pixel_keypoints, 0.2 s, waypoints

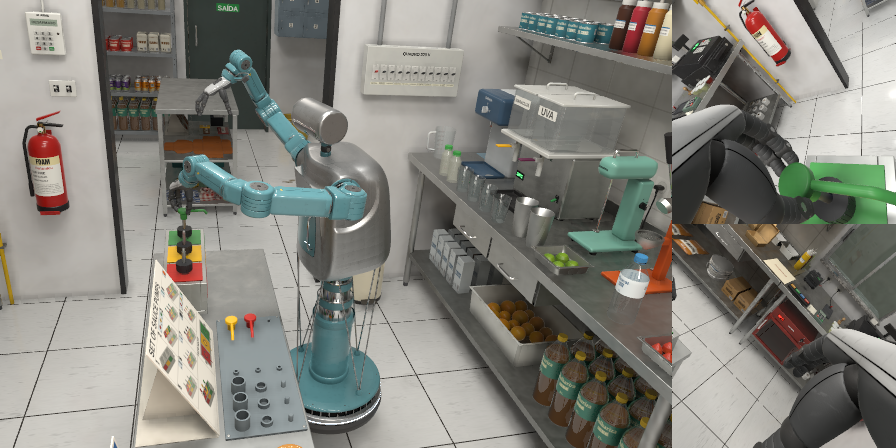R -471 -433 2149, -7 90 42, -94 8 -34, 96, tips 15 -12 123, 21 106 124, 4 106 125. L -542 -53 1947, -6 89 45, 82 30 -49, 32, tips 16 -20 125, 25 -68 126, 7 -67 126. Base. Camera 1039, 8 -90 -42

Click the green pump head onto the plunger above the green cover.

R378287500394333500364333500 L345422493354473492342466494t500501500i500499500m500499500 B500500500
